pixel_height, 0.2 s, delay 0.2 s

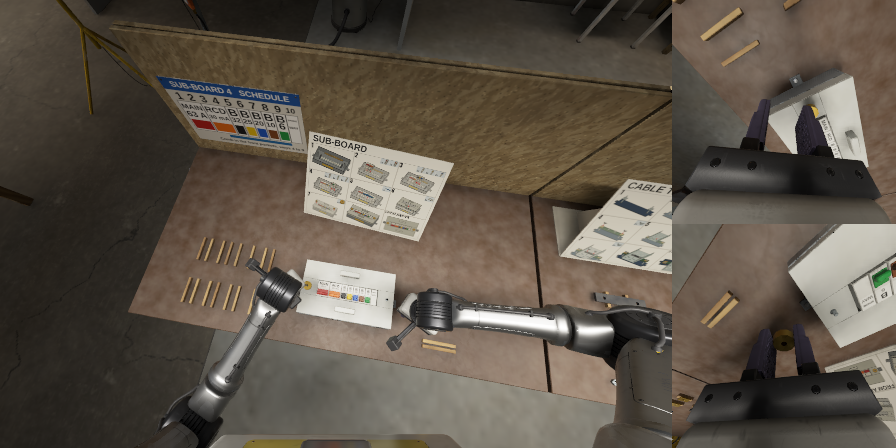R 207 762 29, 0 100 0, -79 0 61, 24. L -133 748 94, -8 99 11, 74 -1 67, 34. Base. Head 0 69. Camera 891, 0 93 36, 100 0 0

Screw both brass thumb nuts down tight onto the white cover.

R391299122500468500490 L299284136493468492500 B500500500
